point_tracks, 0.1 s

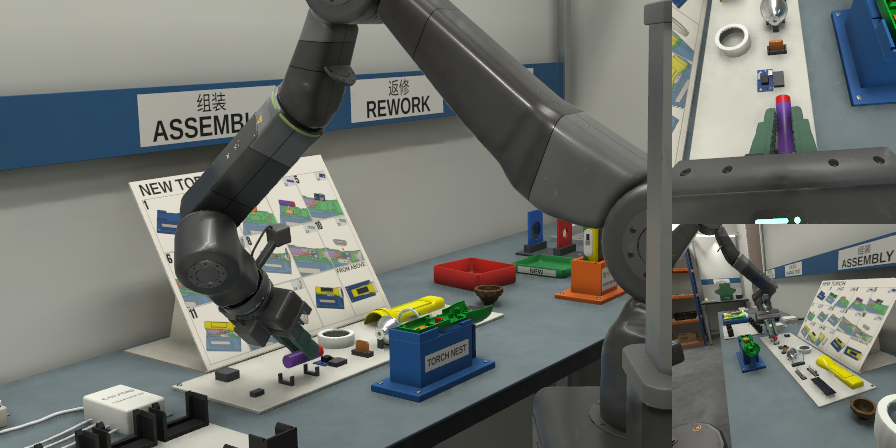R -45 165 1377, 50 58 65, 75 8 -65, 16. Base. Camera 1240, -4 -99 -16
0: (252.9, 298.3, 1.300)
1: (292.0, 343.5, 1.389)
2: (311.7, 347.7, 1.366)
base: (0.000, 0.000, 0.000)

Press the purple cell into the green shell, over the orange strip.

0: (281.3, 281.7, 1.292)
1: (320.8, 328.6, 1.379)
2: (336.9, 331.8, 1.360)
